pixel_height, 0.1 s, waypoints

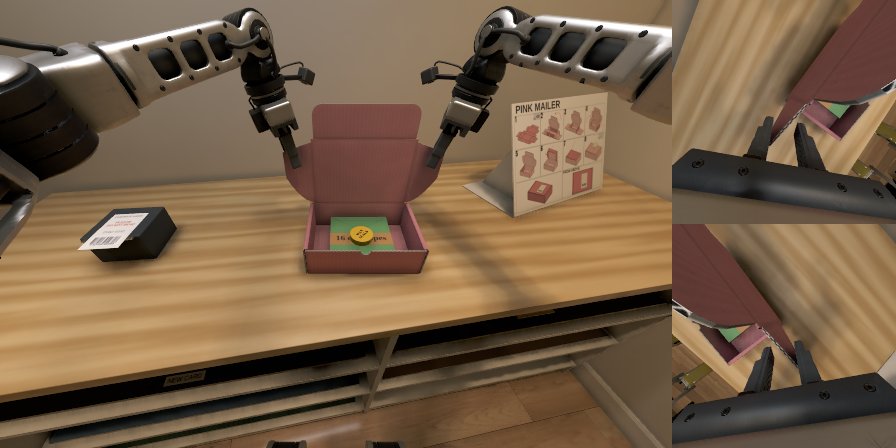R 213 206 465, -21 97 8, 41 1 91, 30. L -94 207 466, 21 97 8, 40 -1 -92, 30. Base. Head 0 40. Camera 401, 0 65 76, 100 0 0

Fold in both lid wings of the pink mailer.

R433160195499519498482 L292160194499481501481 B500500500 E499499
